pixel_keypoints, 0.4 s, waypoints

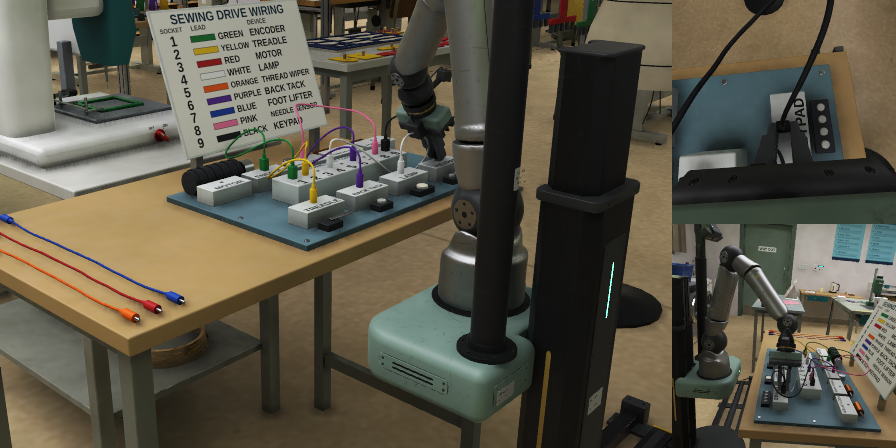R 215 -154 1807, 33 68 66, 74 25 -63, 15. Base. Camera 539, 1 -94 -34

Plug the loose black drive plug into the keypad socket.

R584337503594399500602402505 B500500500
